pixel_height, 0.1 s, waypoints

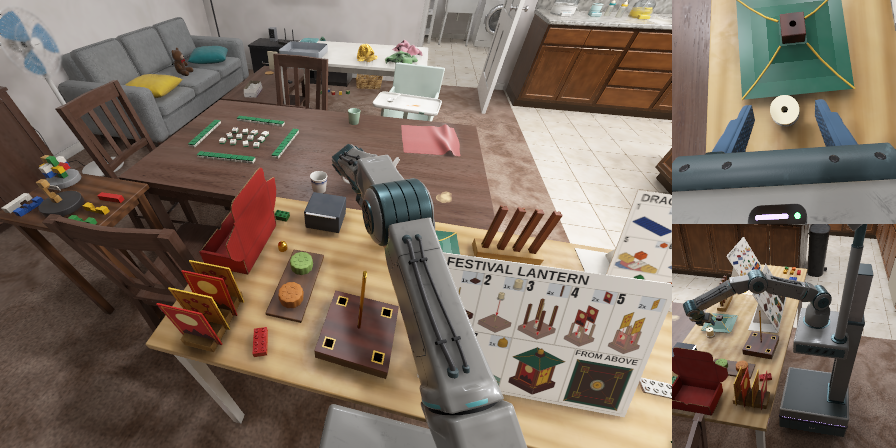R 158 614 663, 56 82 -12, -18 -1 -98, 66. Base. Camera 725, 0 69 72, 100 0 0

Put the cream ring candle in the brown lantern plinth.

R387217113501500500500 B500500500
